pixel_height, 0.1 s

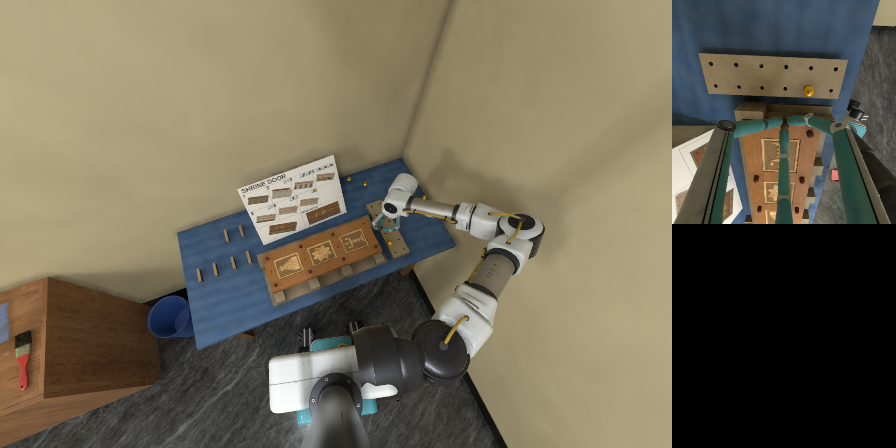R 189 1110 515, -12 99 -4, -10 -6 -99, 9, tips 0 -9 199, 10 6 199, -10 6 199. Base. Camera 1233, 0 90 43, 100 1 0

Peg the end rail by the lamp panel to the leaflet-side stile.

R369219127500500500491t500512495i483490493m517491493 B500500500
